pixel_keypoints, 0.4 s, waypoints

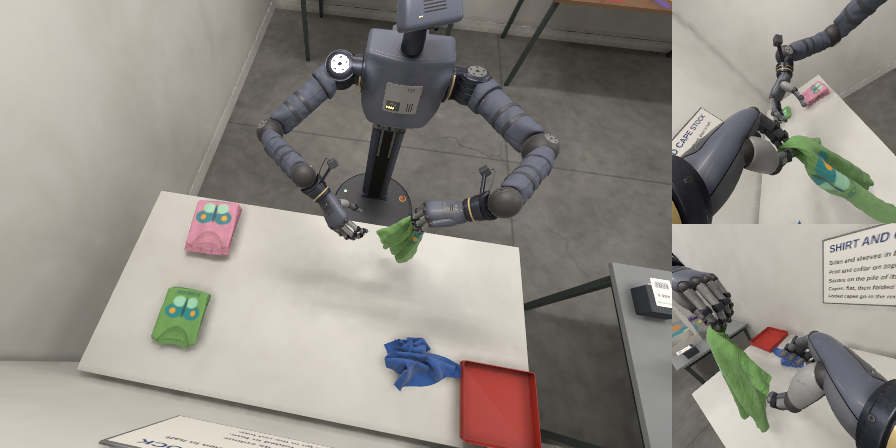R 77 -10 942, 77 25 59, 12 85 -51, 60, tips 15 10 124, 21 84 125, 4 84 125, -13 85 122, -27 87 109. L 243 -9 875, -27 38 88, 96 19 21, 2, tips 17 -40 123, 21 -57 125, 5 -57 124, -13 -53 122, -27 -55 109. Base. Camera 1298, 1 -42 -91

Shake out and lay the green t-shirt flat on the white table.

R508489478537479476543517475t500494500i500505500m500505500r500506500l500504499 L608465500585494499581493501t500491497i500506498m500501499r500499500l499498500 B500500500
